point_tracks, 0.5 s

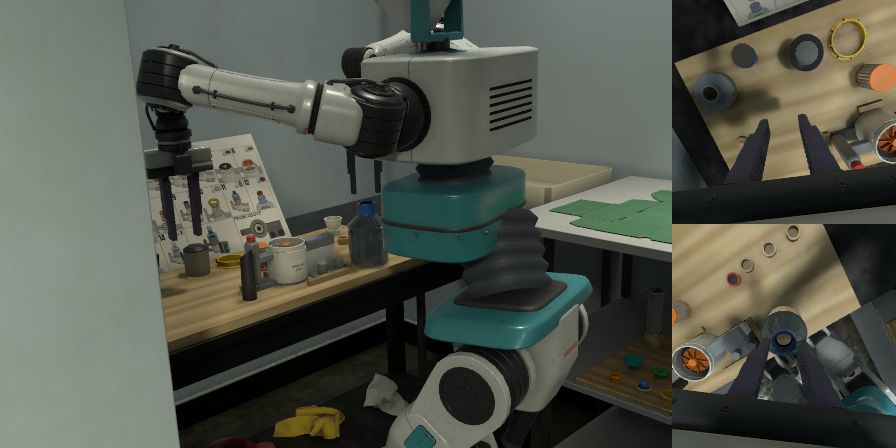R 63 -78 1563, 6 97 25, 100 -6 0, 40. L -300 15 1461, 6 96 26, 86 -18 48, 40. Base. Camera 512, -6 -97 -25
0: (362.0, 129.8, 1.533)
1: (350.6, 186.9, 1.563)
2: (378.7, 185.3, 1.563)
10: (177.0, 171.2, 1.430)
11: (198.3, 227.8, 1.476)
12: (169.6, 233.4, 1.447)
base: (0.000, 0.000, 0.000)

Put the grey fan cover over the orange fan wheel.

0: (362.0, 129.7, 1.533)
1: (350.7, 186.9, 1.563)
2: (378.7, 185.2, 1.563)
10: (120.9, 187.2, 1.421)
11: (143.7, 243.7, 1.466)
12: (113.6, 249.6, 1.437)
